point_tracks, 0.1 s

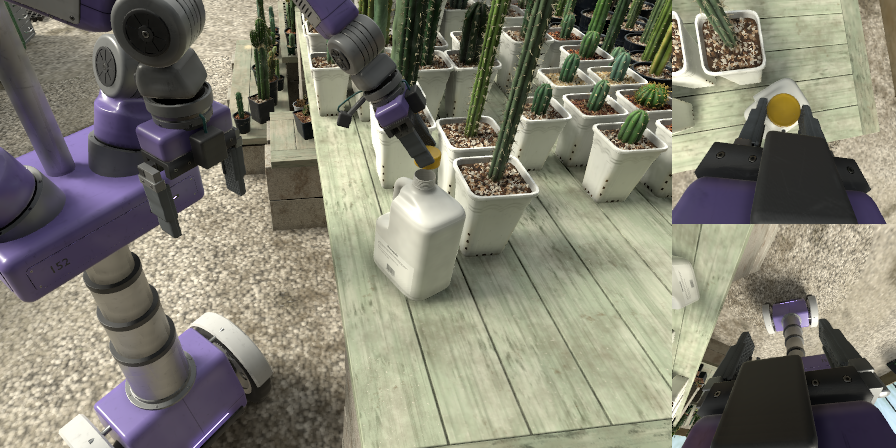R -166 -26 595, 0 75 66, -62 52 -59, 94. L 161 -131 852, 58 69 44, -20 64 -74, 46. Camera 793, 0 -75 -66
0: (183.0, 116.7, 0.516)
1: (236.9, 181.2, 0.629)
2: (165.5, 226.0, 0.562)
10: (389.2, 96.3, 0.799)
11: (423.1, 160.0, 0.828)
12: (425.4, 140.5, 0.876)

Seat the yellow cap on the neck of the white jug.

0: (182.9, 116.9, 0.516)
1: (236.9, 181.4, 0.629)
2: (165.5, 226.3, 0.562)
10: (388.8, 94.4, 0.806)
11: (422.5, 156.1, 0.839)
12: (424.5, 139.7, 0.880)
